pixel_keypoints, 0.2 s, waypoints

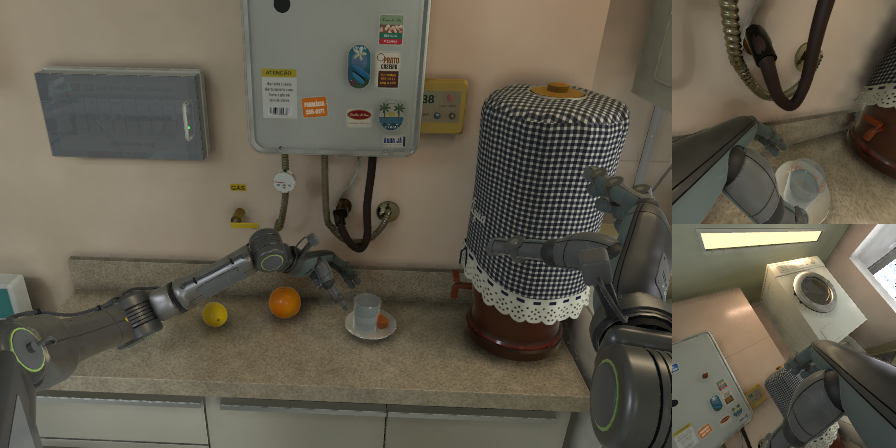R 226 -11 588, -38 -28 88, 83 -53 19, 114, tips 18 -13 147, 25 124 148, 5 125 149, -15 125 145, -33 123 122. L 30 164 1354, 65 74 17, -22 40 -89, 89, tips 18 -2 148, 28 -109 149, 7 -109 149, -12 -48 78, -26 -46 71. Camera 854, 1 -90 -44

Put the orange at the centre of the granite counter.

R811538499663534500759434499 L456535479486609482491569493t500507500i500493500m500492500r500500500l500500499
